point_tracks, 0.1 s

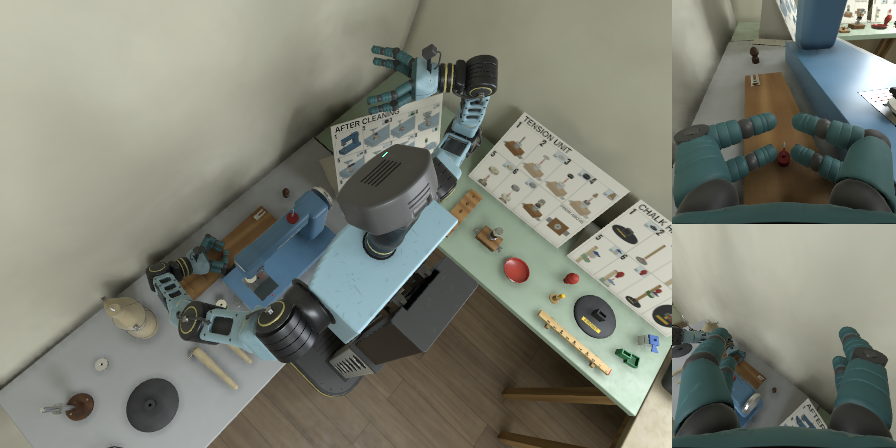R 88 -318 874, -98 -4 20, 10 -95 30, 112, tips 19 -66 131, 19 66 131, -19 66 131, -19 -66 131. L -351 81 1282, 73 -33 60, 56 79 -25, 12, tips 19 14 109, 19 -14 109, -19 -14 109, -19 14 109. Base. Camera 1290, 12 -38 -92
0: (430.7, 77.4, 0.850)
1: (372.6, 104.7, 0.854)
2: (377.1, 54.7, 0.894)
3: (0.019, -0.066, 0.131)
4: (0.019, 0.066, 0.131)
5: (-0.019, 0.066, 0.131)
6: (-0.019, -0.066, 0.131)
10: (191.7, 262.6, 1.210)
11: (229.2, 252.1, 1.278)
12: (224.3, 244.1, 1.286)
13: (0.019, 0.014, 0.109)
14: (0.019, -0.014, 0.109)
15: (-0.019, -0.014, 0.109)
16: (-0.019, 0.014, 0.109)
base: (0.000, 0.000, 0.000)

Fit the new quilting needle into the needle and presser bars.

0: (430.8, 77.5, 0.850)
1: (372.6, 104.7, 0.854)
2: (377.1, 54.6, 0.894)
10: (192.1, 262.2, 1.210)
11: (229.6, 251.7, 1.278)
12: (224.7, 243.8, 1.286)
